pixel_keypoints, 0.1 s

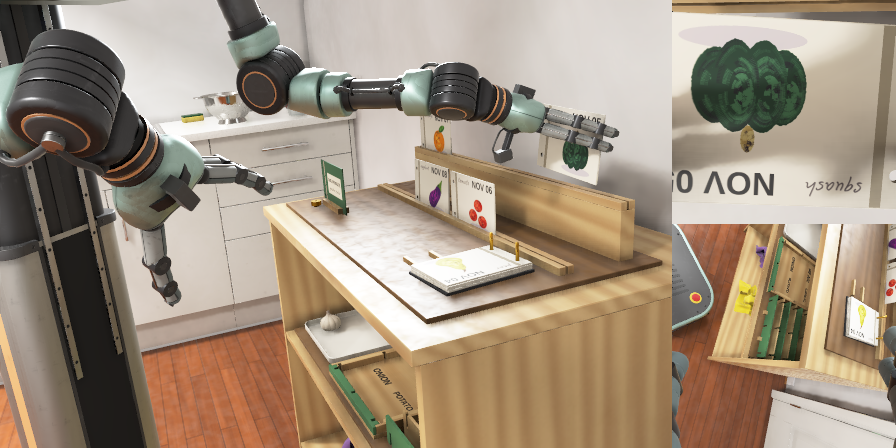R -129 12 649, 29 46 84, 56 -79 24, 126, tips 0 -75 146, 12 74 147, -12 74 147. L 394 -153 1018, 91 21 35, -28 -29 91, 126, tips 0 89 137, 12 -87 138, -12 -88 137. Base. Camera 390, -10 -96 -28

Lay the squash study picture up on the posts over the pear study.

R316427499334600500417435500 L661330494700355488739400492t500492505i500506503m500507504 B500500500
